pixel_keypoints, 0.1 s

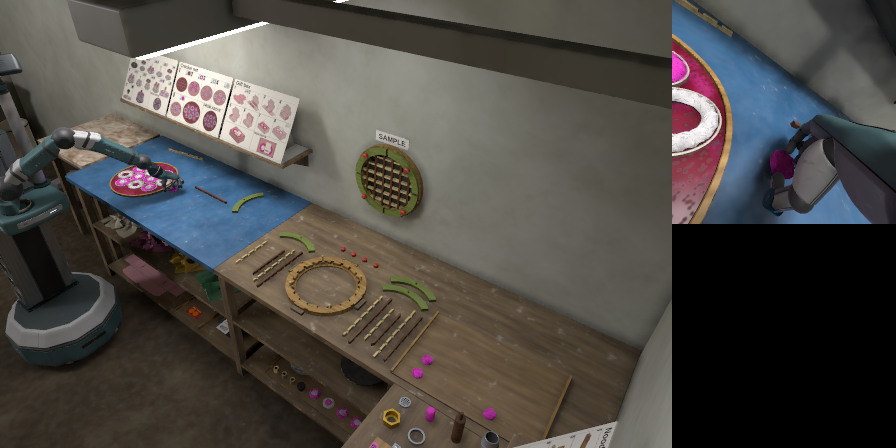R -859 -178 2590, 1 81 59, 90 -26 35, 21, tips 17 22 106, 17 71 107, 7 44 70. Base. Camera 1393, -1 -81 -59

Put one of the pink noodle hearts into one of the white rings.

R329410499331441500335439498t500506498i501495499m500500497 B500500500
